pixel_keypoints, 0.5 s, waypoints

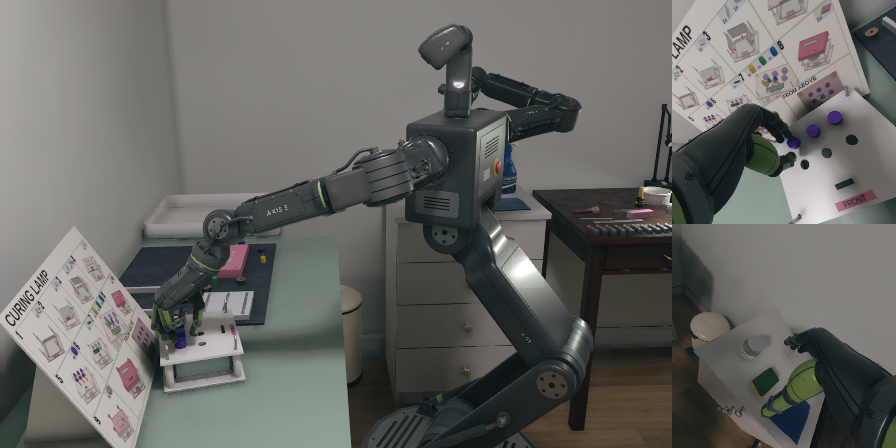R 385 -299 2179, 1 94 33, -34 -31 89, 96, tips 15 -12 123, 21 106 124, 4 106 125, -13 107 122, -28 104 102. L -286 202 1209, 8 94 33, 96 -16 23, 21, tips 15 -28 124, 24 -65 125, 6 -65 125, -10 -40 65, -21 -39 59. Base. Camera 661, -2 -95 -31

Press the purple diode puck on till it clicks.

R614313500t500500500i500500500r500500500 L334580499365658501341670502t499502500i500498501m500499501r500500501l500500500 B500500500
